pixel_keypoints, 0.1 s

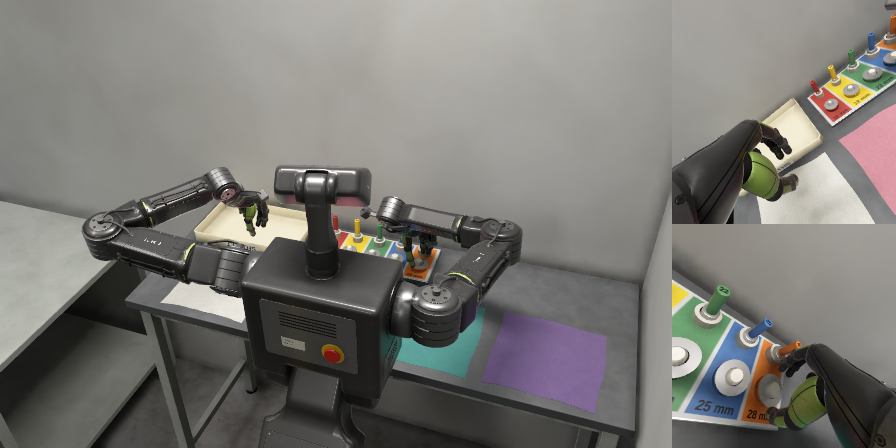R 230 89 1814, 20 87 45, 60 -47 65, 53, tips 15 12 125, 24 81 125, 7 81 126, -10 40 65, -22 40 58. L -215 8 1784, 5 82 57, -38 54 -75, 29, tips 15 -25 125, 24 -68 125, 6 -69 126, -10 -40 66, -21 -39 60. Base. Camera 1172, -5 -82 -57

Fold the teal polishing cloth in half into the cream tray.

R576484493576551491590530495t500500500i500501500m500500500r500500500l500500501 L428452495428516494439500497t500500500i500500500r500500500l500500500 B500500500
